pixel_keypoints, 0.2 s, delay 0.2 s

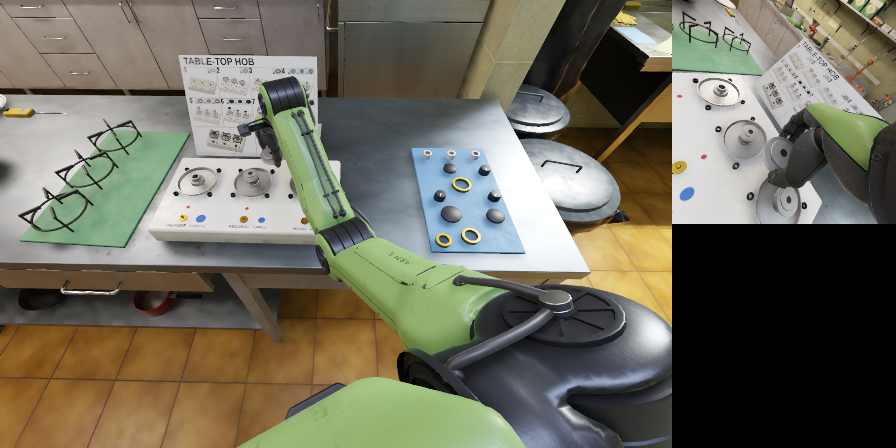R -158 -174 714, 0 58 81, -49 -71 50, 50, tips 16 14 125, 24 80 126, 6 78 125, -10 43 56. Base. Head -26 54. Camera 672, 0 -58 -81

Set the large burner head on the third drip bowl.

R424329503438404508431385498t503536490i498481497m501482495r500500500 B583508616 E500500
